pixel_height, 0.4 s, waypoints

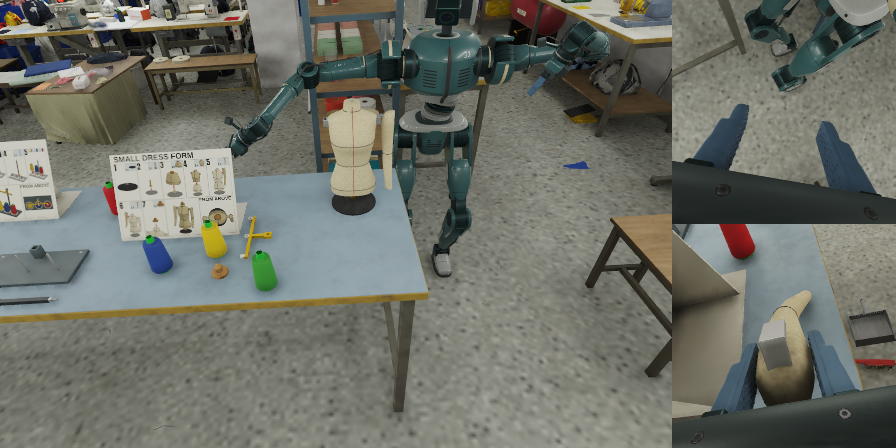R -498 758 1364, -83 55 -7, -8 1 100, 43. L 668 551 1379, -36 89 28, 63 1 78, 62. Base. Camera 906, -3 63 77, 100 5 0

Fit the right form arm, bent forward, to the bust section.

R227158150500490500499 L534087355 B500500500
